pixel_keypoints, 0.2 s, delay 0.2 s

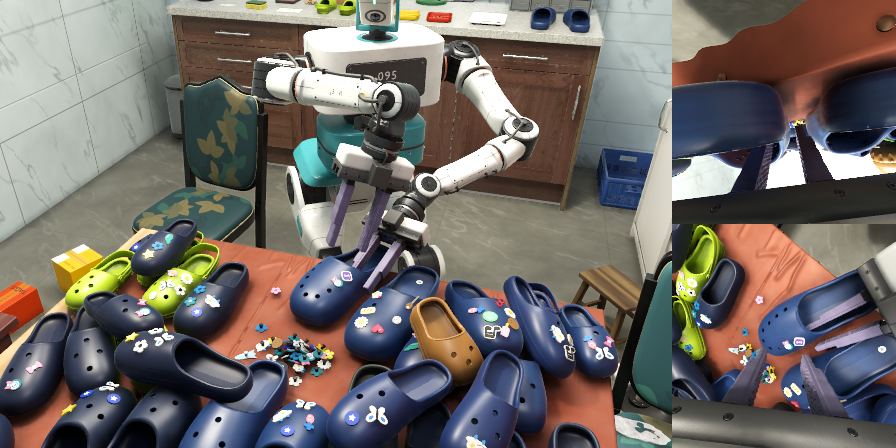R 21 30 1072, -30 89 35, 92 17 35, 50. L 45 112 1151, -54 71 -46, 82 30 -49, 34. Camera 732, 0 -85 -52

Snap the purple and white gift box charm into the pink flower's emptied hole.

R528411491486499490526510493 L553519500534593500511578500
